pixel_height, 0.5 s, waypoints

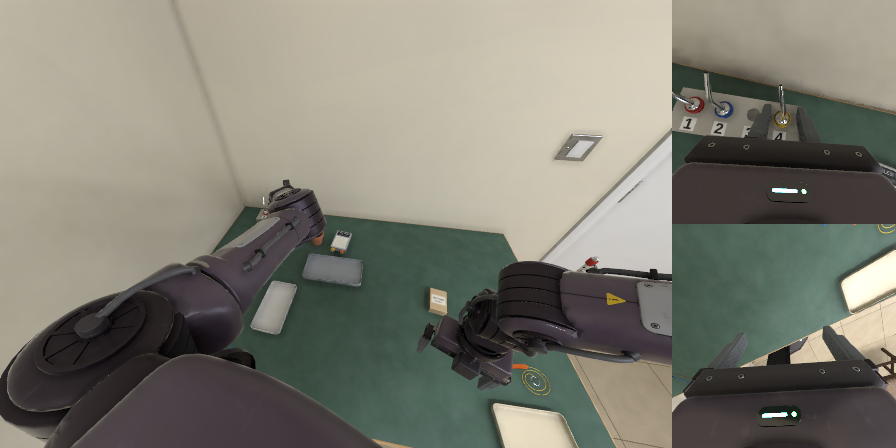R 232 520 137, 0 100 0, 84 0 -55, 110. L -177 627 757, 1 71 71, 100 -1 -1, 36. Base. Head 33 43. Camera 711, 0 68 73, 100 0 0

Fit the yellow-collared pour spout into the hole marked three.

R450363190500500500500 L295209083500500501464 B500500500 E500501
